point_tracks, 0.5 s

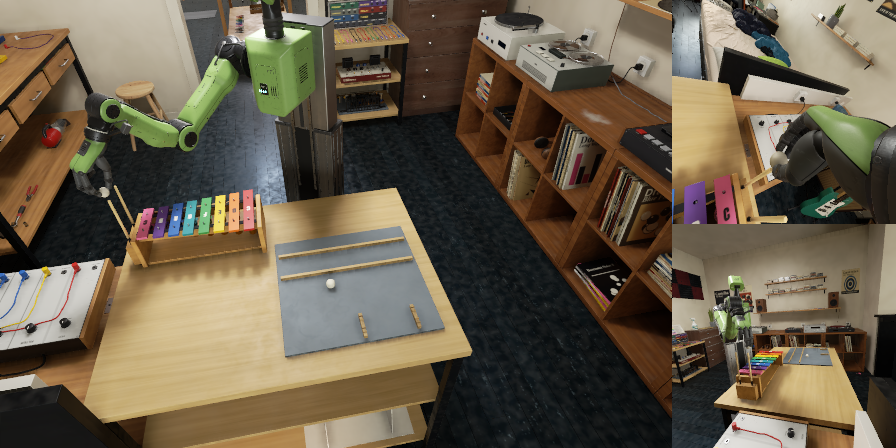R -655 -98 1138, 4 74 67, -57 57 -59, 18, tips 15 29 124, 23 62 125, 6 61 125, -10 43 56. Base. Camera 981, -3 -74 -68
0: (81.2, 151.0, 1.058)
1: (106.8, 184.4, 1.150)
2: (94.5, 191.4, 1.127)
3: (0.015, 0.029, 0.124)
4: (0.023, 0.062, 0.125)
5: (0.006, 0.061, 0.125)
6: (-0.010, 0.043, 0.056)
base: (0.000, 0.000, 0.000)

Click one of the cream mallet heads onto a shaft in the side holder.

0: (80.5, 150.0, 1.060)
1: (103.8, 184.7, 1.147)
2: (96.2, 189.0, 1.134)
3: (0.015, 0.044, 0.120)
4: (0.022, 0.055, 0.123)
5: (0.006, 0.054, 0.122)
6: (-0.010, 0.042, 0.056)
